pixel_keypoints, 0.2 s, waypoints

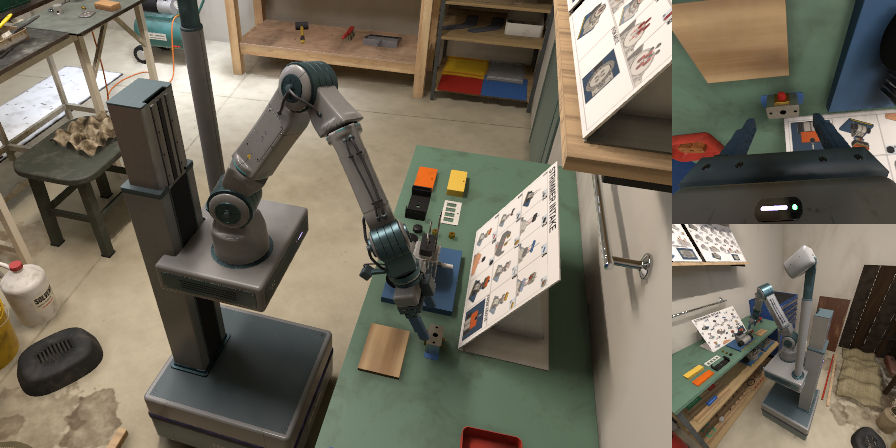R 196 203 1183, 41 77 49, 28 -62 73, 82. Base. Camera 987, 0 -77 -63

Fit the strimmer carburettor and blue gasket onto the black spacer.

R569582505584669505592616504 B500500500
